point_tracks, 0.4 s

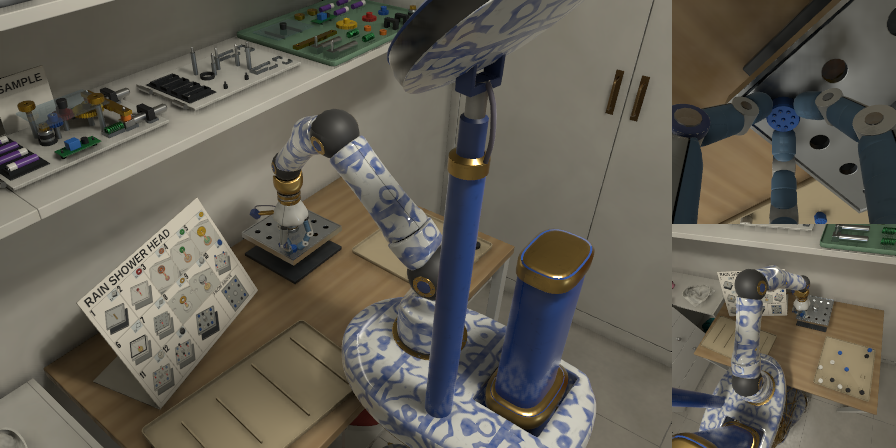R -117 59 1653, 1 81 59, 37 -55 75, 19, tips 0 -18 146, 15 8 146, -16 9 146. Base. Camera 1118, -2 -81 -59
0: (288.9, 208.0, 1.582)
1: (288.3, 249.1, 1.638)
2: (294.5, 240.7, 1.667)
3: (0.000, -0.018, 0.146)
4: (0.015, 0.008, 0.146)
5: (-0.016, 0.009, 0.146)
base: (0.000, 0.000, 0.000)

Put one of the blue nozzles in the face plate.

0: (289.0, 208.2, 1.582)
1: (287.9, 249.7, 1.636)
2: (295.0, 240.2, 1.669)
3: (0.000, -0.021, 0.146)
4: (0.018, 0.009, 0.146)
5: (-0.018, 0.011, 0.147)
